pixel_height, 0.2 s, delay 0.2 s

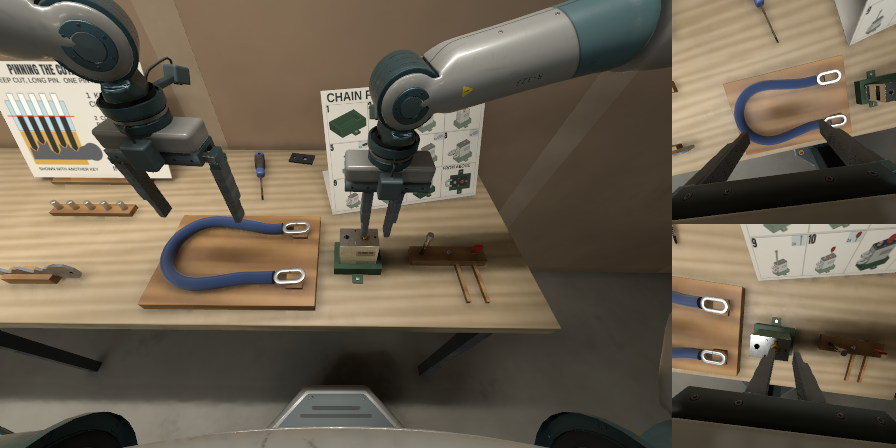R 78 389 311, 0 100 0, 100 0 -2, 32. L -242 334 308, 1 100 0, 100 -1 -9, 128. Base. Head 0 50. Camera 517, 0 77 64, 100 0 0

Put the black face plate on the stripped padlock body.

R436223159500500500500 L200210183500500500500 B500500500
